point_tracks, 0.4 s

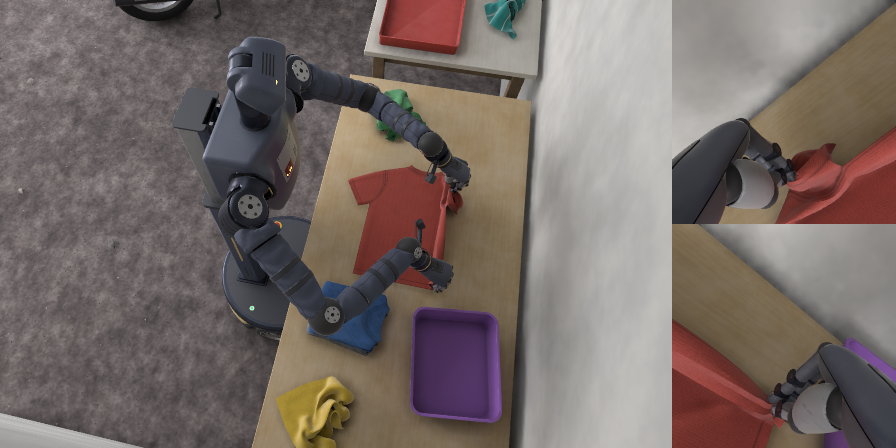R 311 168 1644, 2 45 89, 97 20 -12, 0, tips 14 42 125, 23 50 126, 5 52 126, -12 47 122, -28 49 110. L 379 -114 1723, 1 45 89, -97 -20 11, 0, tips 14 -58 116, 22 -45 123, 4 -52 124, -12 -47 122, -28 -49 110. Base. Camera 2382, -2 -45 -89
0: (441.8, 262.3, 1.537)
1: (432.3, 276.6, 1.645)
2: (438.7, 277.9, 1.643)
3: (0.014, 0.042, 0.125)
4: (0.023, 0.050, 0.126)
5: (0.005, 0.052, 0.126)
6: (-0.012, 0.047, 0.122)
7: (-0.028, 0.049, 0.110)
10: (459.4, 168.0, 1.616)
11: (448.8, 187.4, 1.724)
12: (454.9, 188.5, 1.722)
13: (0.014, -0.058, 0.116)
14: (0.022, -0.045, 0.123)
15: (0.004, -0.052, 0.124)
16: (-0.012, -0.047, 0.122)
17: (-0.028, -0.049, 0.110)
base: (0.000, 0.000, 0.000)

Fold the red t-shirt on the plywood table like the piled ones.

0: (434.7, 260.7, 1.536)
1: (429.0, 275.9, 1.643)
2: (435.5, 277.0, 1.639)
3: (0.020, 0.078, 0.105)
4: (0.018, 0.029, 0.116)
5: (0.004, 0.041, 0.120)
6: (-0.012, 0.048, 0.122)
10: (449.8, 163.7, 1.616)
11: (443.0, 184.0, 1.723)
12: (449.2, 184.9, 1.720)
13: (0.018, -0.070, 0.109)
14: (0.019, -0.033, 0.117)
15: (0.004, -0.045, 0.120)
